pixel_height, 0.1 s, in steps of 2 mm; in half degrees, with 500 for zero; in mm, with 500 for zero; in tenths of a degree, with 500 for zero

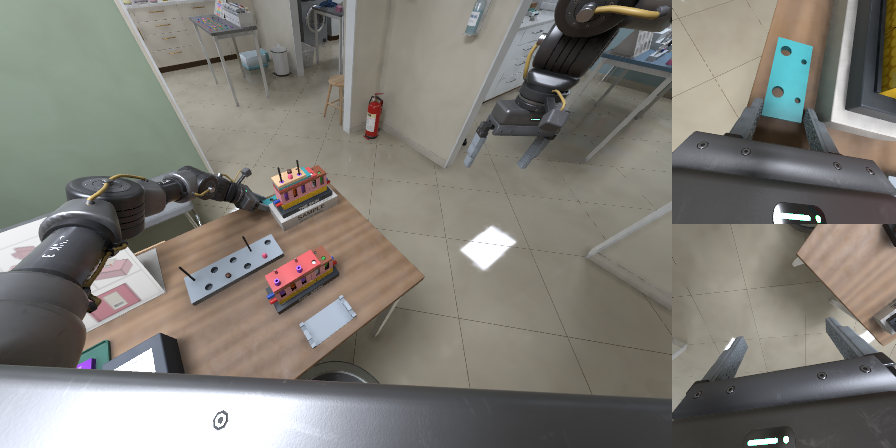R 358 304 420, 0 100 0, -100 0 4, 110. L -277 643 613, 51 77 39, 61 0 -79, 58. Base. Camera 1459, 0 78 62, 100 0 0

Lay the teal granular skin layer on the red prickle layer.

R495160577 L265203408500500500485 B500500500
